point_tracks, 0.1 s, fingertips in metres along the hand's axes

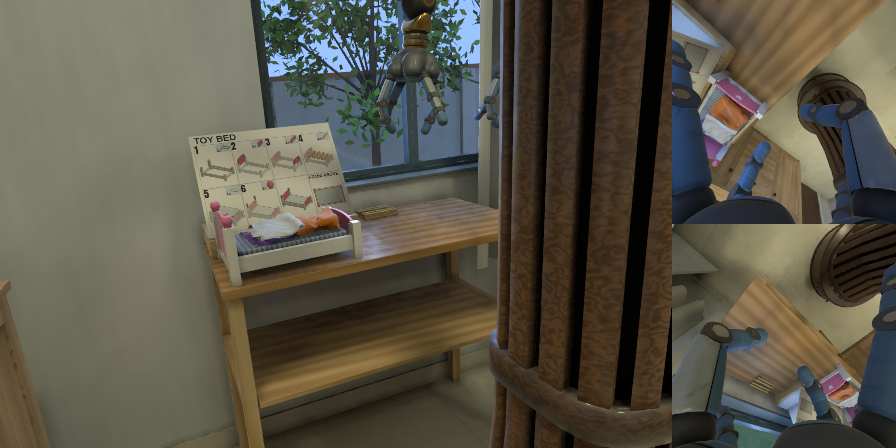R 465 -270 1206, -5 98 21, -94 3 -35, 69, tips 0 -45 179, 146 0 157, 0 44 178, -144 0 159. L 177 -237 1109, -5 98 21, 94 -3 34, 70, tips 0 45 179, 146 0 157, 0 -44 179, -146 0 158. Base. Camera 1144, -8 -96 -26
0: (516.3, 74.0, 1.180)
1: (523.7, 122.1, 1.221)
2: (496.6, 120.5, 1.190)
3 thumb: (0.000, -0.045, 0.179)
4 index: (0.146, 0.000, 0.157)
5 middle: (0.000, 0.044, 0.178)
6 ring: (-0.144, 0.000, 0.159)
10: (411.8, 74.5, 1.083)
11: (423.8, 126.7, 1.125)
12: (391.3, 125.2, 1.094)
13 thumb: (0.000, 0.045, 0.179)
14 index: (0.146, 0.000, 0.157)
15 middle: (0.000, -0.044, 0.179)
16 ring: (-0.146, 0.000, 0.158)
base: (0.000, 0.000, 0.000)

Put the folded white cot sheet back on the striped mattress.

done
